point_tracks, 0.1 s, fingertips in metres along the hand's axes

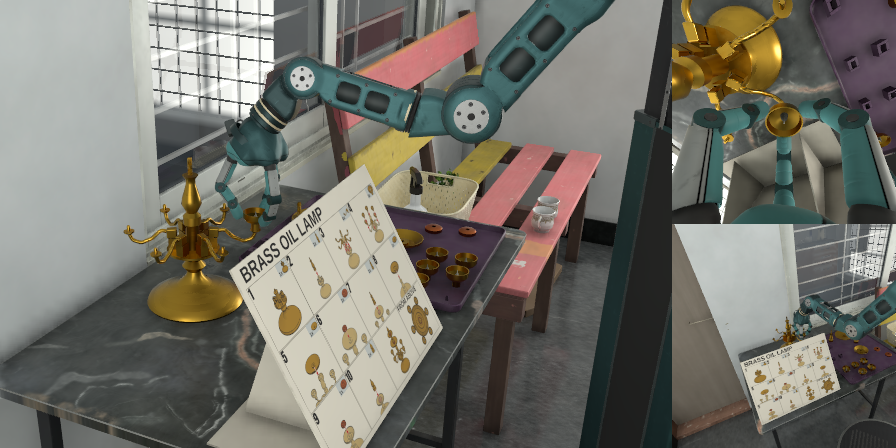R -134 -20 1432, -7 92 39, 99 3 11, 38, tips 0 -27 152, 24 14 152, -24 14 152. Base. Camera 718, 3 -92 -40
0: (257.1, 142.1, 1.385)
1: (236.8, 210.1, 1.429)
2: (271.9, 211.4, 1.435)
3 thumb: (0.000, -0.027, 0.152)
4 index: (0.024, 0.014, 0.152)
5 middle: (-0.024, 0.014, 0.152)
base: (0.000, 0.000, 0.000)

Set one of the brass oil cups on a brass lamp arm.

0: (257.3, 142.4, 1.384)
1: (236.1, 210.3, 1.429)
2: (273.0, 211.7, 1.435)
3 thumb: (0.000, -0.029, 0.151)
4 index: (0.026, 0.015, 0.152)
5 middle: (-0.024, 0.015, 0.152)
